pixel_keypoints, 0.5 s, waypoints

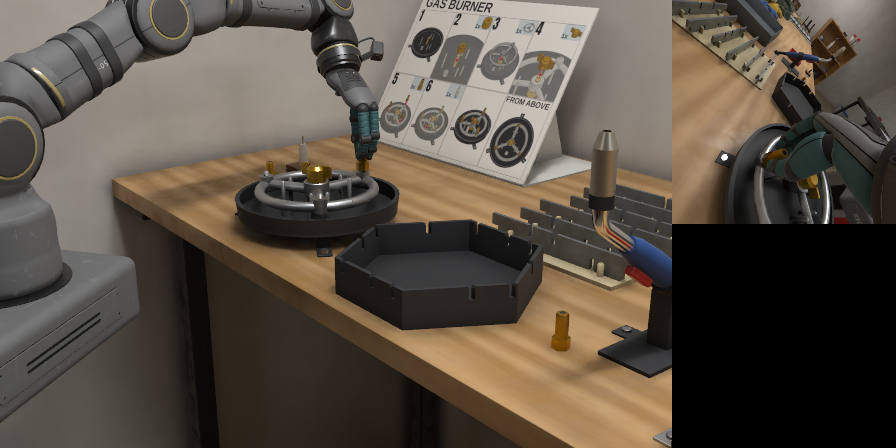R 37 -106 1253, 2 94 33, 33 30 -89, 14, tips 13 26 105, 17 54 105, 4 51 105. Base. Camera 1255, -2 -94 -33

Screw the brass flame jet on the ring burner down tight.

R523262499512386492536389505t499499500i500499501m499502500 B500500500
